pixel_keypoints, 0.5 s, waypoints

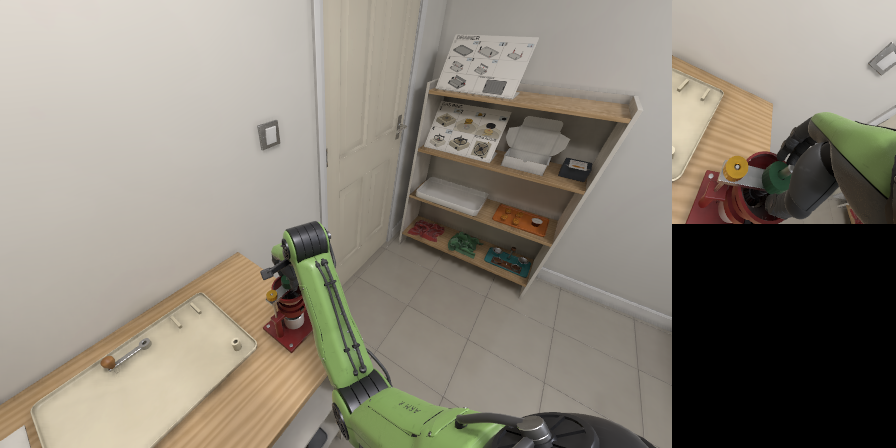R -117 134 686, 3 77 63, -53 -53 66, 43, tips 15 18 125, 24 76 125, 7 76 125, -10 40 65. Base. Camera 1581, 0 -80 -61

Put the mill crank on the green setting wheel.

R442502451455575451443547461t500500500i500500500m500500500r500500500 B500500500
